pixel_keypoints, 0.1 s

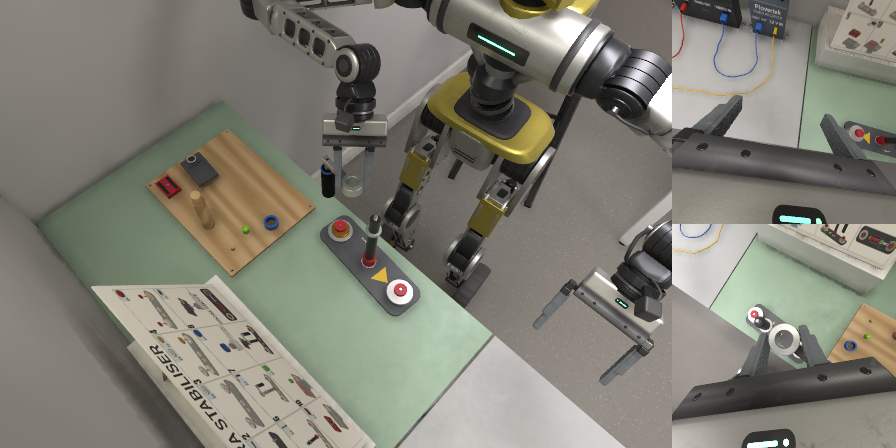R 30 -79 898, -2 89 45, -100 -3 0, 41. L 371 195 762, -49 78 39, -70 -62 36, 110. Base. Camera 1004, 1 -49 -87

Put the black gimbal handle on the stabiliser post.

R538346501548442501521441502 L789601500 B500500500
